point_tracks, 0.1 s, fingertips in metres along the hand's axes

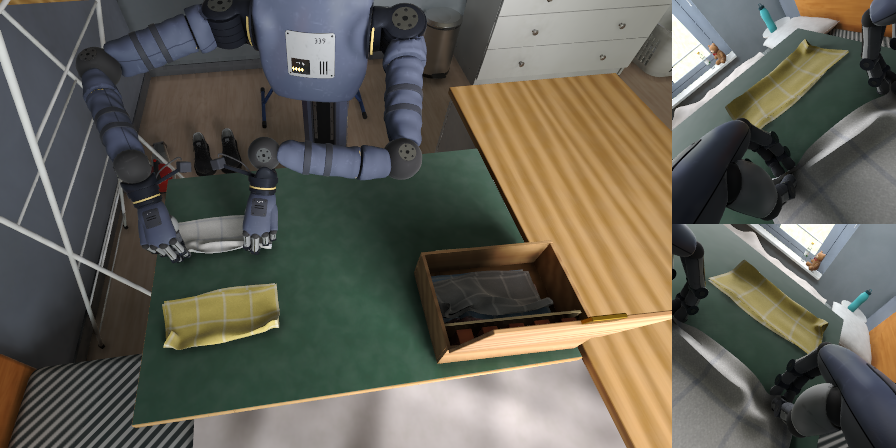R -365 66 911, 14 60 78, 30 73 -61, 0, tips 16 44 122, 24 56 125, 7 55 124, -10 43 56, -22 42 51. L -197 44 929, -12 60 79, 3 -79 61, 4, tips 17 -42 120, 23 -61 123, 6 -61 122, -10 -40 61, -21 -40 56. Base. Camera 799, 0 -58 -82
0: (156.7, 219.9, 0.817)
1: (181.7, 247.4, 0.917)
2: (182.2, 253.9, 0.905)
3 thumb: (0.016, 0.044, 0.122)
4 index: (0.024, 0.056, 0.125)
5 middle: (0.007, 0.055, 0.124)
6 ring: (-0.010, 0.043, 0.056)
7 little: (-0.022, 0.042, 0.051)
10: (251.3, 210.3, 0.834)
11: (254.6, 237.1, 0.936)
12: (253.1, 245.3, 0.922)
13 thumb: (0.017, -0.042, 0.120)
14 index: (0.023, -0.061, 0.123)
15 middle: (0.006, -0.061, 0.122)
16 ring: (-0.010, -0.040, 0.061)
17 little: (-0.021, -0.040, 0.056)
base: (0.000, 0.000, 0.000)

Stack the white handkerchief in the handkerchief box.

0: (156.8, 220.1, 0.817)
1: (181.8, 247.5, 0.917)
2: (182.3, 254.0, 0.905)
3 thumb: (0.017, 0.058, 0.116)
4 index: (0.022, 0.048, 0.122)
5 middle: (0.006, 0.049, 0.121)
7 little: (-0.021, 0.042, 0.052)
10: (251.6, 207.9, 0.837)
11: (254.7, 236.5, 0.937)
12: (253.4, 243.2, 0.924)
13 thumb: (0.017, -0.047, 0.118)
14 index: (0.023, -0.056, 0.122)
15 middle: (0.006, -0.057, 0.121)
16 ring: (-0.010, -0.040, 0.060)
17 little: (-0.021, -0.040, 0.054)
